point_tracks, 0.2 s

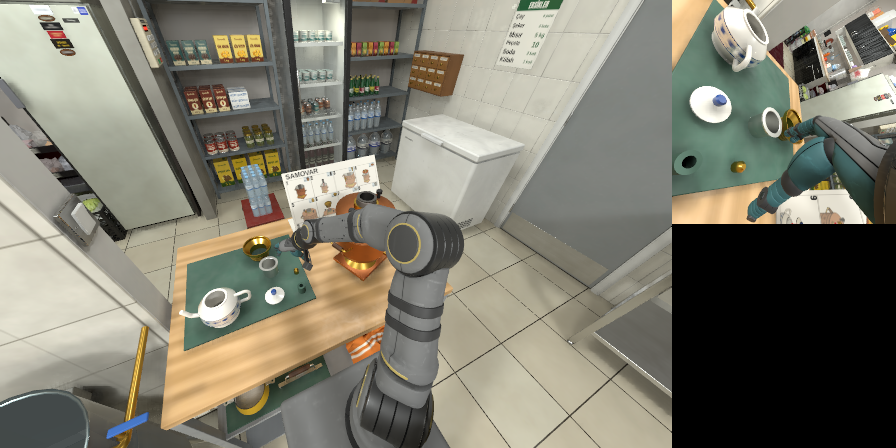R -144 109 765, 6 53 84, -96 -19 19, 81, tips 12 -13 102, 18 91 104, 3 92 105. Base. Camera 1559, 0 -75 -66
0: (282.7, 238.6, 0.663)
1: (306.0, 258.8, 0.755)
2: (278.2, 252.4, 0.774)
3: (0.012, -0.013, 0.102)
4: (0.018, 0.091, 0.104)
5: (0.003, 0.092, 0.105)
base: (0.000, 0.000, 0.000)

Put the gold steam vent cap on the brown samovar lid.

0: (282.4, 249.0, 0.683)
1: (305.9, 265.3, 0.779)
2: (278.3, 260.4, 0.795)
3: (0.012, -0.013, 0.103)
5: (0.003, 0.091, 0.105)
